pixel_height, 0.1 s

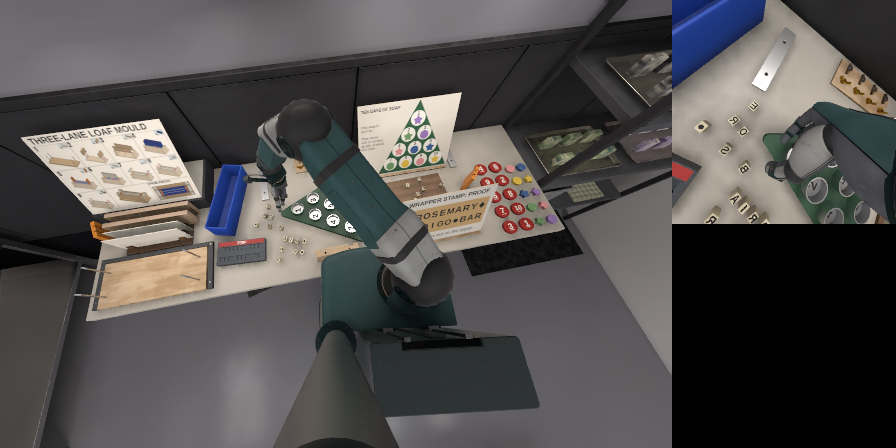R -220 807 406, 0 79 -61, 3 61 79, 21, tips 15 22 124, 15 73 125, 7 43 74. Base. Head -3 68. Camera 893, 0 93 37, 100 0 0

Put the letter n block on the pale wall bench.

R293202095502501502499t500501500i501498501m500500499 B500500500
